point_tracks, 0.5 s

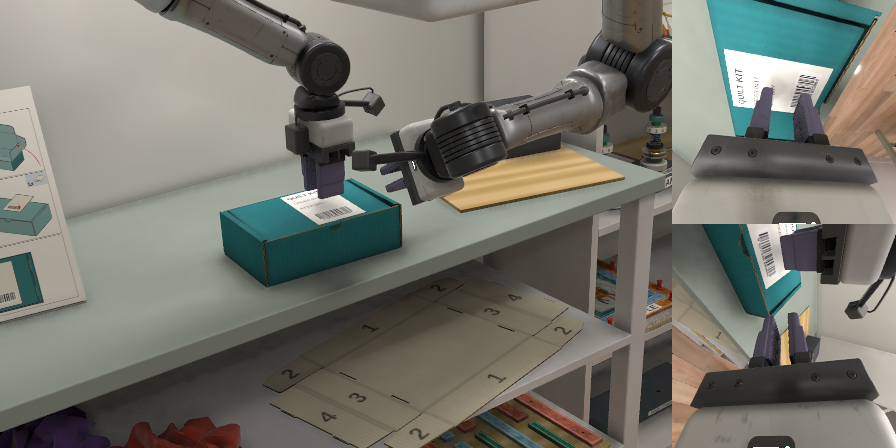R 84 -64 1349, -42 20 89, -31 -95 7, 13. L -17 -57 1434, 5 91 40, 51 33 -80, 28. Base. Camera 603, -5 -92 -39
0: (444.5, 151.1, 1.243)
1: (402.0, 186.4, 1.348)
2: (394.2, 162.7, 1.350)
10: (318.2, 100.7, 1.385)
11: (331.3, 187.9, 1.414)
12: (314.3, 177.8, 1.453)
base: (0.000, 0.000, 0.000)

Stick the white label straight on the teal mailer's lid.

0: (444.4, 151.5, 1.243)
1: (401.8, 186.6, 1.349)
2: (394.1, 162.9, 1.351)
10: (324.0, 123.9, 1.388)
11: (336.6, 210.4, 1.417)
12: (319.5, 199.7, 1.455)
